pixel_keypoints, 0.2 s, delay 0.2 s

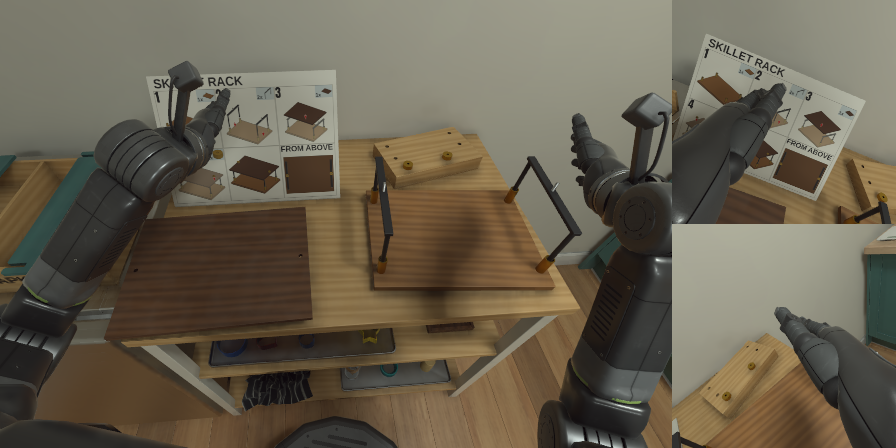R 309 -92 509, -47 -15 87, 81 -45 37, 29, tips 64 99 76, 26 139 102, 4 148 108, -17 138 104, -38 119 91. L -141 -148 560, 67 0 74, 58 63 -52, 30, tips 57 -104 74, 27 -143 97, 5 -154 102, -17 -141 102, -39 -120 89. Base. Head 10 50. Camera 1118, 0 -64 -77

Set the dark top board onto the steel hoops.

R775412506673421502689405501t492505498i500504495m501505495r499507493l499501497 L341355502419387499406367500t499500500i500500500m500501500r500497496l499497496 B500500500
